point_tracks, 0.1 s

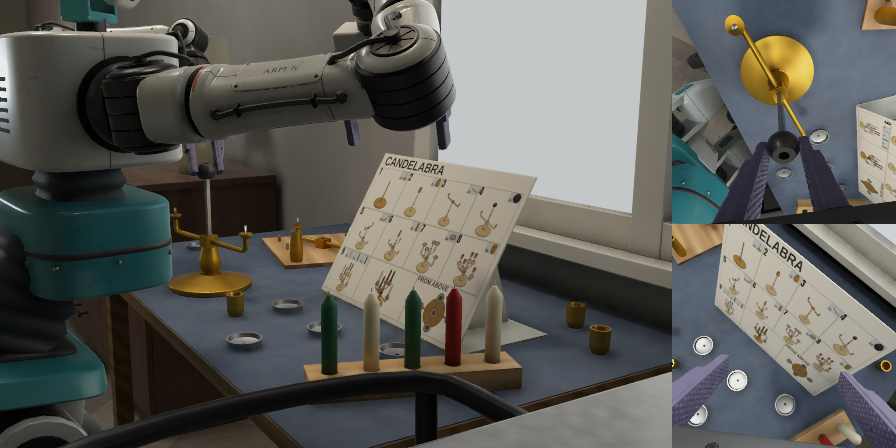R 89 -126 1119, 17 83 52, 90 8 -42, 128. L -238 -104 1422, 17 96 -20, 92 -8 38, 36. Base. Camera 401, 0 -98 -19
0: (385.1, 57.4, 1.056)
1: (349.9, 134.3, 1.151)
2: (445.9, 137.8, 1.088)
10: (196.8, 105.2, 1.446)
11: (220.2, 165.5, 1.432)
12: (190.3, 167.1, 1.411)
base: (0.000, 0.000, 0.000)

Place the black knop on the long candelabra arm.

10: (196.9, 108.0, 1.447)
11: (217.7, 168.4, 1.431)
12: (193.0, 169.7, 1.414)
